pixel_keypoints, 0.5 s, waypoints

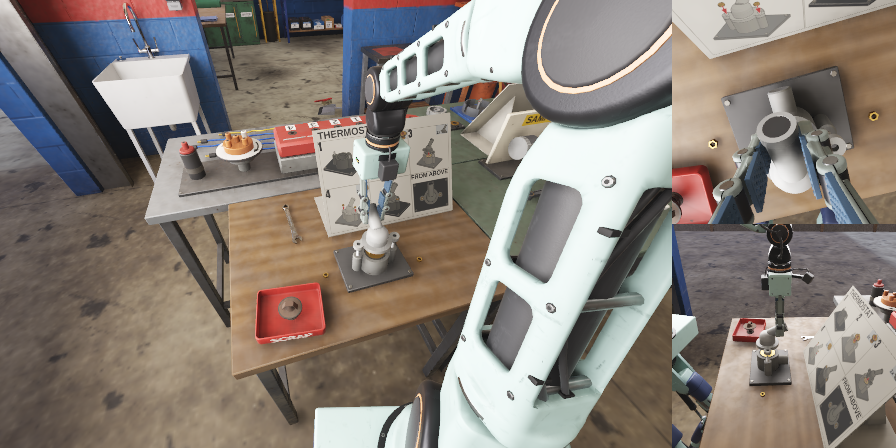R 88 -26 644, 0 71 71, 96 -20 20, 28. Base. Camera 1459, 0 -71 -71

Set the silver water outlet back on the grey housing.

R540435535531496535539493526 B500500500
